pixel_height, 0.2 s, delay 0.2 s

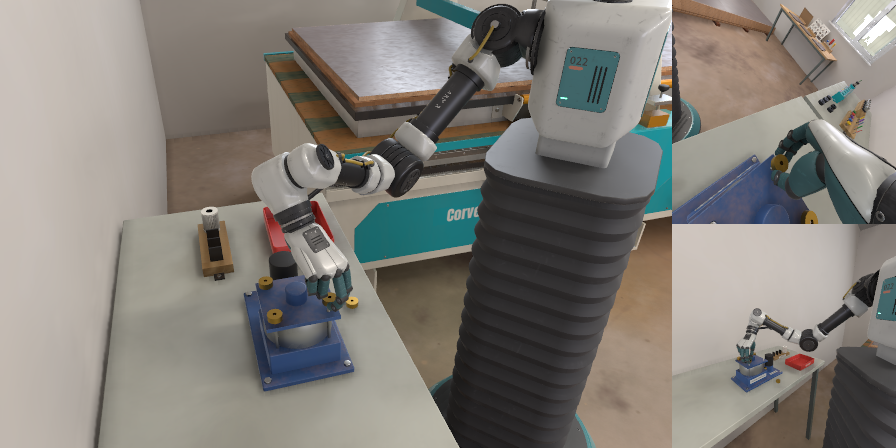R -16 599 716, 0 100 0, 67 0 -75, 17, tips 16 31 124, 24 63 125, 7 62 125, -10 43 56, -22 42 51. Base. Camera 754, 0 53 85, 100 1 0

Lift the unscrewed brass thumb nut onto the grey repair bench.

R330294161500502500485t504531487i497484494m499486494r500500500l500500500 B500500500
